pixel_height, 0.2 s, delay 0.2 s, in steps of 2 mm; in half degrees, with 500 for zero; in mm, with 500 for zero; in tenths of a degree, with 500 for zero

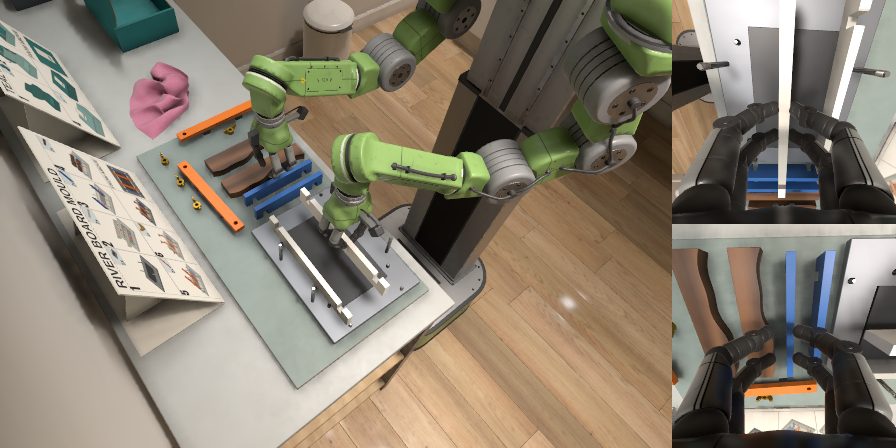R -80 871 684, 0 100 0, 62 0 -79, 20, tips 18 -18 147, 18 18 146, -18 18 146, -18 -18 146. L 78 854 492, -1 100 -1, -79 -1 -61, 6, tips 18 11 146, 18 -11 146, -18 -11 146, -18 11 146. Base. Camera 1789, 6 85 52, 100 -7 0

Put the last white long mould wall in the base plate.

R277170449500500500501i500500500m500500500r500500500 L361225454501501499494t500478488i500532481m500534479r500466478 B500500500
